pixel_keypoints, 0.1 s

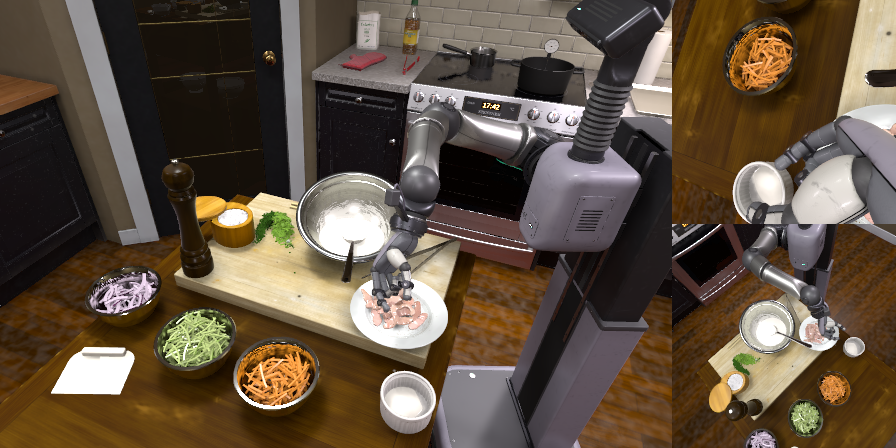R 98 124 727, 14 83 -53, -64 49 59, 21, tips 12 16 104, 13 62 105, 5 37 62, -8 34 55. Camera 1613, 1 -81 -59

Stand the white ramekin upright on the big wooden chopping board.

R543544465578636486554651477t500498500i500502500m500500500r500500500
